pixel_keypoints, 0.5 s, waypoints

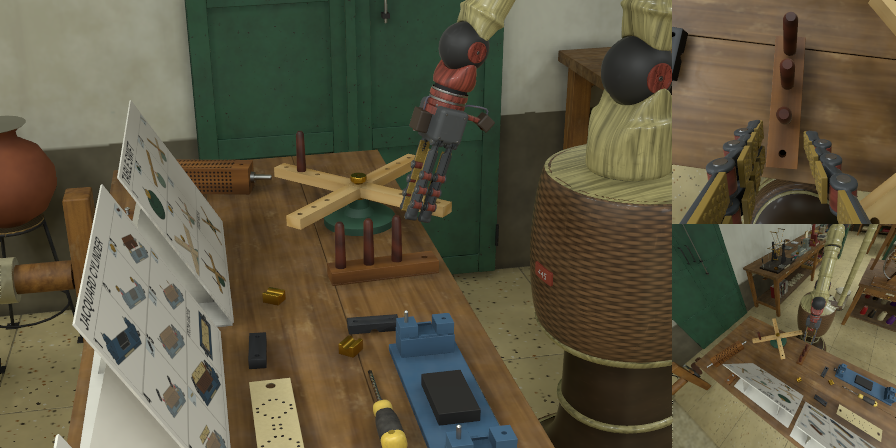R 134 -34 1673, -27 92 28, -32 -36 88, 38. Base. Camera 1536, -3 -92 -39

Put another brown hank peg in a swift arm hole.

R577416506563523506551504506 B500500500
